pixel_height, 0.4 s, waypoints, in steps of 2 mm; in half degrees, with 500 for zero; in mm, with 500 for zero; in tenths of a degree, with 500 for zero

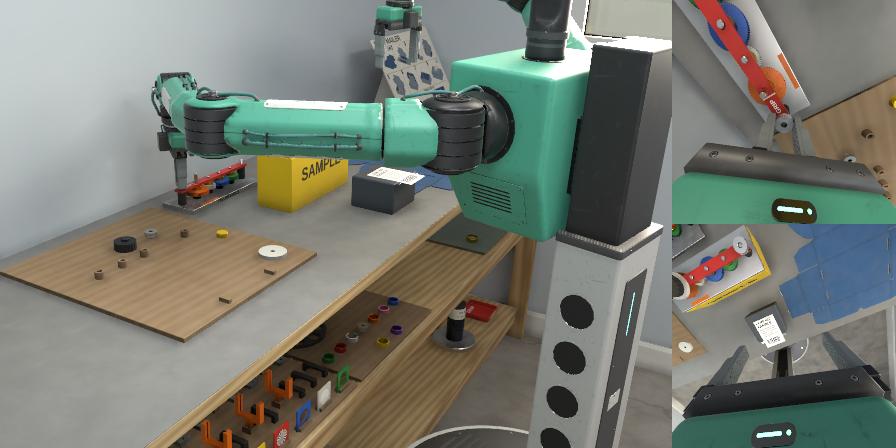R 150 311 1778, 0 100 0, 69 0 72, 110. L -331 566 1620, 1 100 1, 34 1 -94, 25. Base. Camera 1496, 1 38 93, 100 -3 0

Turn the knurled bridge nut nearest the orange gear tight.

R395059592500500500500 L180181463500509501510 B500500500
